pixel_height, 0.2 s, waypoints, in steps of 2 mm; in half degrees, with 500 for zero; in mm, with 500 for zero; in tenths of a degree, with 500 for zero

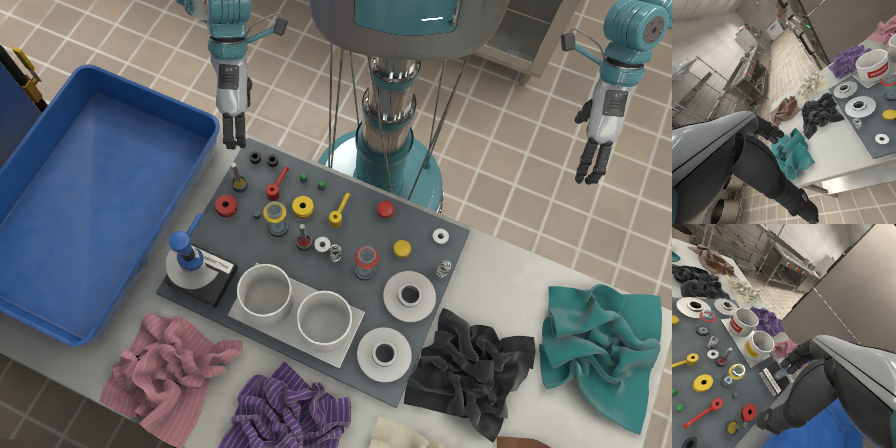R -169 990 601, 0 100 0, -10 0 -100, 71, tips 15 4 124, 21 89 125, 4 90 125. L 430 953 528, 0 100 0, 9 0 100, 96, tips 15 12 123, 21 -106 124, 4 -106 125. Base. Camera 2198, 0 93 37, 100 0 0

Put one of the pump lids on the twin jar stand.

R242122604500500500500t500500500i500500500m500500500 L582147622500500500500 B508523482
